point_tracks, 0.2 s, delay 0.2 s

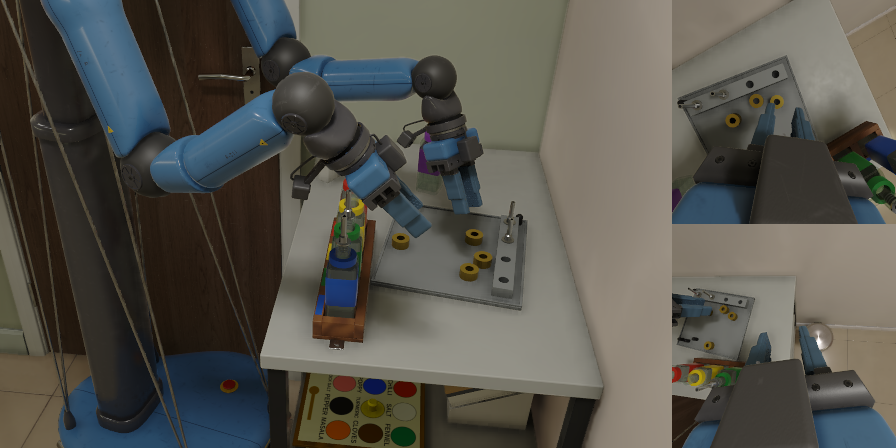R 105 -12 976, 65 59 48, 12 54 -83, 42. L 228 -36 1259, 29 93 22, -72 36 -59, 26. Base. Camera 807, 2 -84 -54
0: (356.6, 157.5, 0.919)
1: (408.2, 202.3, 1.002)
2: (417.8, 226.7, 0.951)
10: (448.7, 136.5, 1.233)
11: (458.0, 207.2, 1.245)
12: (474.4, 198.0, 1.273)
base: (0.000, 0.000, 0.000)

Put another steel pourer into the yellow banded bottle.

0: (356.5, 157.1, 0.919)
1: (408.1, 202.0, 1.003)
2: (417.7, 226.4, 0.951)
10: (482.8, 137.9, 1.294)
11: (492.4, 205.0, 1.309)
12: (505.9, 195.5, 1.338)
